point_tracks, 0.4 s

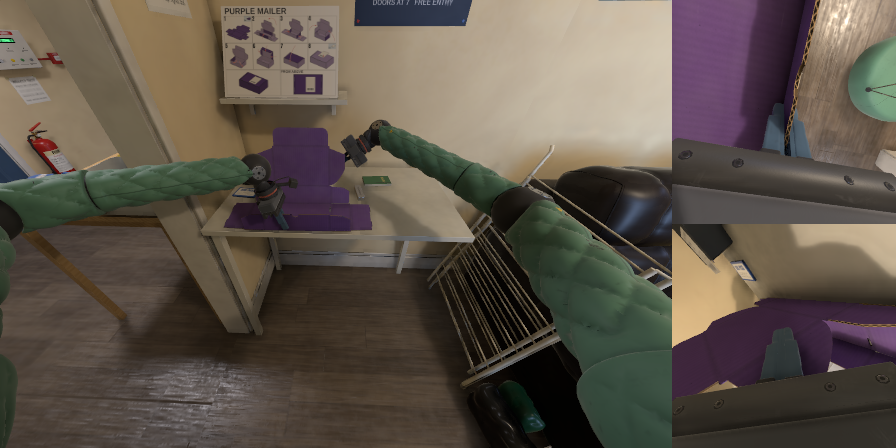R -12 -218 851, -82 53 20, 57 80 20, 0. L -173 3 762, 27 76 59, -4 62 -78, 3. Base. Camera 500, 0 -78 -62
0: (358.5, 146.6, 0.828)
1: (330.4, 163.3, 0.849)
2: (333.4, 167.8, 0.853)
10: (268.3, 194.5, 0.691)
11: (283.5, 226.0, 0.753)
12: (284.9, 221.8, 0.771)
base: (0.000, 0.000, 0.000)

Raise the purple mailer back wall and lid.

0: (359.0, 149.3, 0.755)
1: (328.5, 166.0, 0.795)
2: (331.8, 170.5, 0.804)
10: (269.2, 197.4, 0.697)
11: (284.2, 228.4, 0.759)
12: (285.5, 224.7, 0.775)
